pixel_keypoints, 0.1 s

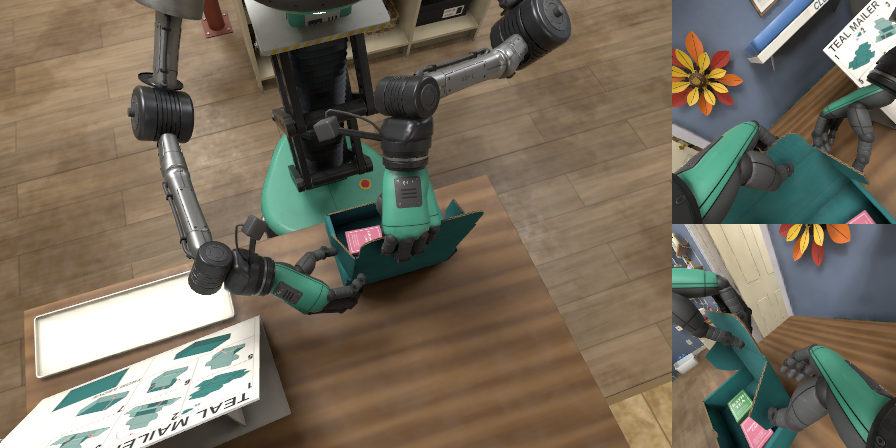R 14 73 660, 61 -28 74, 66 70 -27, 51, tips 14 14 125, 21 80 126, 4 80 125, -12 81 121, -27 83 109. L 82 32 594, 0 51 86, -9 -86 50, 0, tips 16 -41 123, 21 -54 126, 4 -51 124, -13 -49 122, -28 -49 109. Base. Camera 1598, 1 -37 -93

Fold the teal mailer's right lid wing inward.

R460606502494538502523587499t503496500i500500500m500500500r500500500l500500500 L563468507551523506553540507t503468482i498522489m500509495r501505497l500500500 B500500500
